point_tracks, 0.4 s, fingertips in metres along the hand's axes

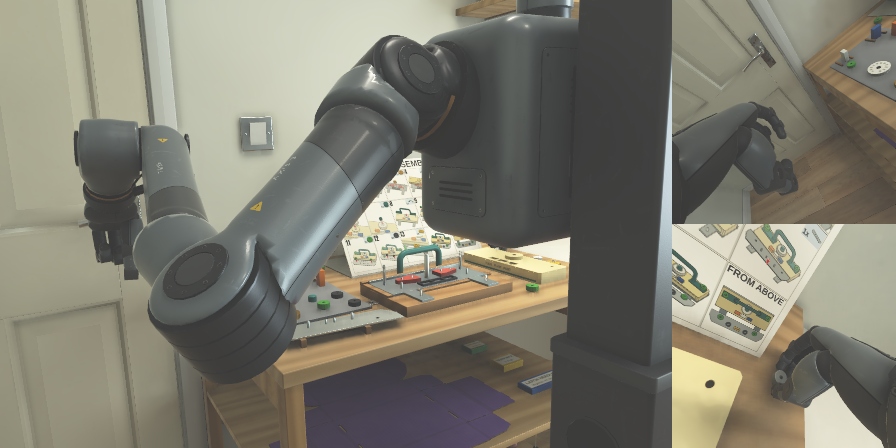R 453 62 1438, 4 98 17, -25 -16 95, 19, tips 16 27 124, 25 63 124, 6 61 125, -13 40 67. L -311 78 783, 5 98 19, 48 15 -87, 19, tips 17 -22 107, 26 -71 109, 6 -44 75, -13 -41 67. Base. Camera 356, -4 -98 -18
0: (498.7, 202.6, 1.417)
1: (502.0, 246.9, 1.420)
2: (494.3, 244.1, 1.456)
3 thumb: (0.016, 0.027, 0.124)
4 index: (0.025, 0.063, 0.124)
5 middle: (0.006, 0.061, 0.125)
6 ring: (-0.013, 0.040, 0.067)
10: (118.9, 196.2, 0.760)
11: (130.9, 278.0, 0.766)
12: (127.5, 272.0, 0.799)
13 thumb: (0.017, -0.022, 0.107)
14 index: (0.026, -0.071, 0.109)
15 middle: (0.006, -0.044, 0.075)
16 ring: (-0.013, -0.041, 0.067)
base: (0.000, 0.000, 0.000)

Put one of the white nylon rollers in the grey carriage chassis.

0: (498.7, 203.5, 1.418)
1: (500.2, 247.0, 1.429)
2: (496.1, 245.5, 1.449)
3 thumb: (0.017, 0.034, 0.123)
4 index: (0.025, 0.061, 0.124)
5 middle: (0.006, 0.057, 0.124)
10: (119.1, 196.2, 0.760)
11: (131.1, 277.9, 0.767)
12: (127.6, 271.9, 0.800)
13 thumb: (0.018, -0.022, 0.107)
